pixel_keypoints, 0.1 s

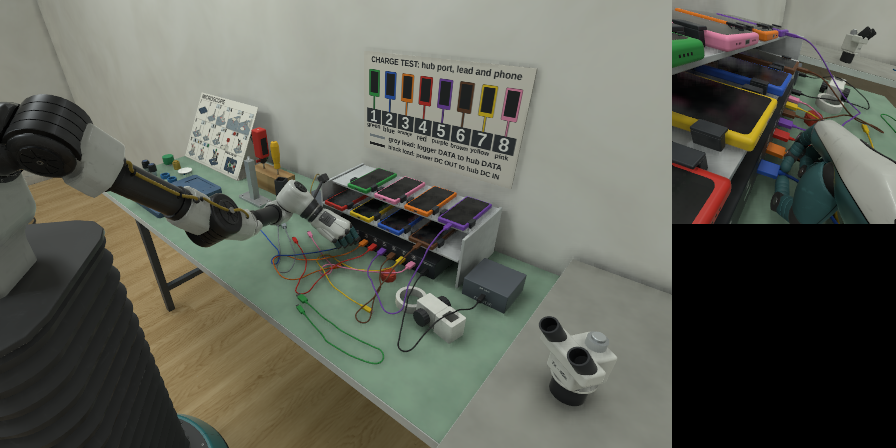R 46 57 1185, 45 64 62, 67 22 -71, 0, tips 17 34 107, 19 54 108, 7 45 63, -10 42 57, -22 42 51. Base. Camera 1442, -4 -85 -52

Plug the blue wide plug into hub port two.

R497487501514525498517526504t502514491i503486490m500500500r500500500l500499500
